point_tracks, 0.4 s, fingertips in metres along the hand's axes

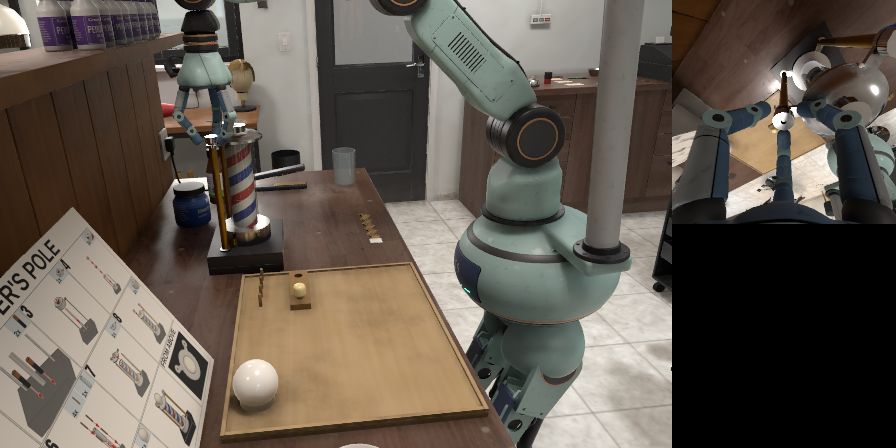R -232 -165 968, 2 92 39, 90 -18 39, 35, tips 0 -26 147, 22 13 147, -22 13 146. Base. Camera 494, -3 -92 -39
0: (202.8, 67.7, 0.922)
1: (195.5, 136.3, 0.957)
2: (225.1, 132.8, 0.979)
3 thumb: (0.000, -0.026, 0.147)
4 index: (0.022, 0.013, 0.147)
5 middle: (-0.022, 0.013, 0.146)
base: (0.000, 0.000, 0.000)

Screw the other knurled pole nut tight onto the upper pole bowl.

0: (202.6, 66.2, 0.921)
1: (203.7, 136.7, 0.942)
2: (216.5, 129.9, 0.992)
3 thumb: (0.000, -0.026, 0.146)
4 index: (0.023, 0.013, 0.146)
